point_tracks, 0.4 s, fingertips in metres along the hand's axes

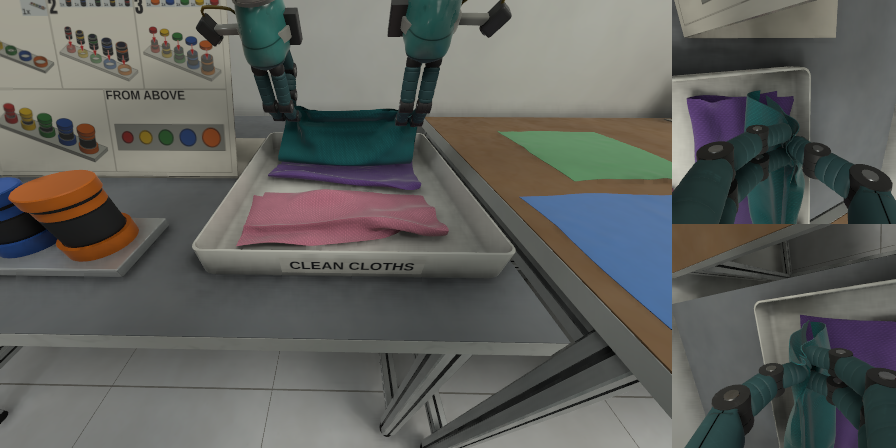R 115 -189 368, 6 41 91, -10 91 -40, 0, tips 0 10 140, 12 24 145, -12 23 145. L -77 -187 379, 6 42 91, 12 -90 41, 0, tips 0 12 144, 12 -2 145, -12 -1 145. Base. Head 0 40. Camera 196, 0 -77 -64
0: (429.9, 13.3, 0.259)
1: (406.2, 101.6, 0.372)
2: (406.4, 110.3, 0.364)
3 thumb: (0.000, 0.010, 0.140)
4 index: (0.012, 0.024, 0.145)
5 middle: (-0.012, 0.023, 0.145)
10: (263.6, 23.0, 0.270)
11: (289.9, 106.3, 0.383)
12: (287.4, 114.7, 0.375)
13 thumb: (0.000, 0.012, 0.144)
14 index: (0.012, -0.002, 0.145)
15 middle: (-0.012, -0.001, 0.145)
base: (0.000, 0.000, 0.000)
head: (0.001, 0.699)

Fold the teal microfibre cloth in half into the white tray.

0: (429.4, 15.6, 0.260)
1: (405.9, 103.0, 0.373)
2: (406.1, 111.7, 0.365)
3 thumb: (0.000, 0.012, 0.139)
4 index: (0.012, 0.022, 0.144)
5 middle: (-0.012, 0.021, 0.145)
10: (263.8, 25.1, 0.271)
11: (289.9, 107.6, 0.384)
12: (287.5, 116.1, 0.376)
13 thumb: (0.000, 0.001, 0.139)
14 index: (0.012, 0.005, 0.142)
15 middle: (-0.012, 0.007, 0.141)
